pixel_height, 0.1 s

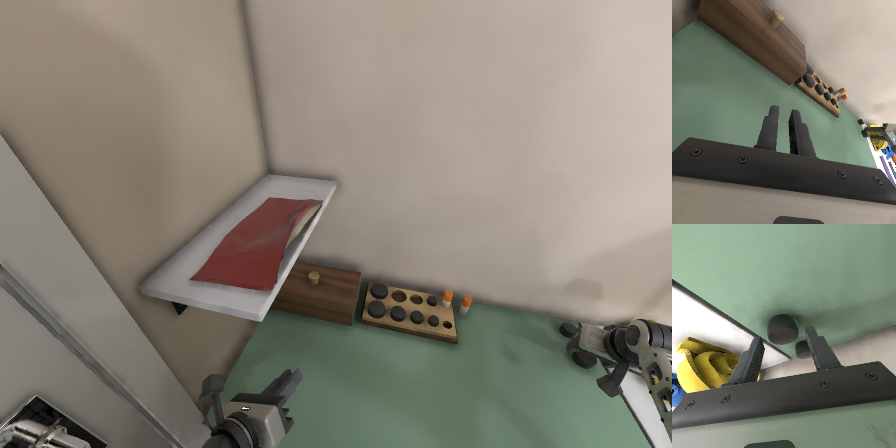R 581 579 317, 26 88 39, -83 0 56, 55. L -86 523 242, 45 37 81, 84 -49 -24, 15. Base. Head 0 34. Camera 615, 0 56 83, 100 0 0

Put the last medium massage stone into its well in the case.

R588355031500500500500 L290376092500500500500 E501500
